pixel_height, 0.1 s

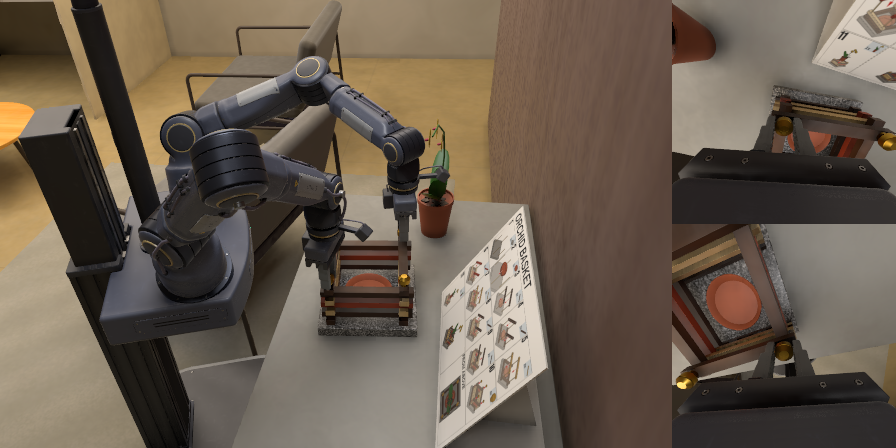R -64 789 881, 0 100 0, -32 0 -95, 24. L 109 787 1028, 1 100 0, 1 0 -100, 24. Base. Camera 937, -4 59 81, 100 6 0

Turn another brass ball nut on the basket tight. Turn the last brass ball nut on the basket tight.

R327277148500550500476 L401231149501556501476 B500500500
